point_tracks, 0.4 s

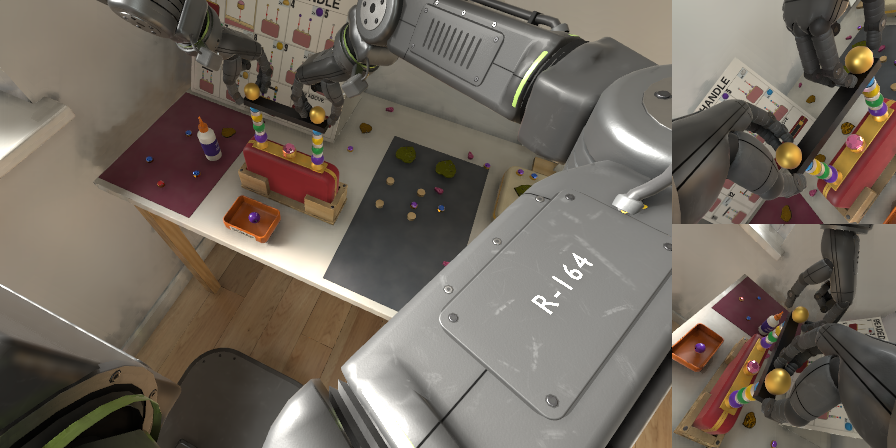R -28 -175 547, -2 51 86, -87 -44 24, 33, tips 12 17 104, 20 62 105, 5 62 105, -8 34 53, -18 33 49. L -142 -218 568, -5 51 86, -66 62 -41, 33, tips 12 -17 105, 20 -62 105, 5 -62 105, -8 -34 52, -18 -33 47. Base. Camera 644, 4 -50 -87
0: (315.6, 39.9, 0.443)
1: (332.0, 119.0, 0.540)
2: (303.5, 106.8, 0.553)
3: (0.012, 0.017, 0.104)
4: (0.020, 0.062, 0.105)
5: (0.005, 0.062, 0.105)
6: (-0.008, 0.034, 0.053)
7: (-0.018, 0.033, 0.049)
10: (234.7, 15.9, 0.466)
11: (236.4, 98.2, 0.558)
12: (260.9, 83.4, 0.579)
13: (0.012, -0.017, 0.105)
14: (0.020, -0.062, 0.105)
15: (0.005, -0.062, 0.105)
16: (-0.008, -0.034, 0.052)
17: (-0.018, -0.033, 0.047)
base: (0.000, 0.000, 0.000)

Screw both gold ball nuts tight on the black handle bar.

0: (316.7, 40.2, 0.443)
1: (333.9, 113.5, 0.547)
2: (300.5, 112.2, 0.546)
3: (0.012, 0.016, 0.104)
4: (0.020, 0.061, 0.105)
6: (-0.008, 0.034, 0.055)
7: (-0.017, 0.033, 0.050)
10: (235.5, 15.1, 0.464)
11: (244.8, 100.1, 0.555)
12: (255.6, 79.5, 0.581)
16: (-0.008, -0.034, 0.055)
17: (-0.018, -0.033, 0.049)
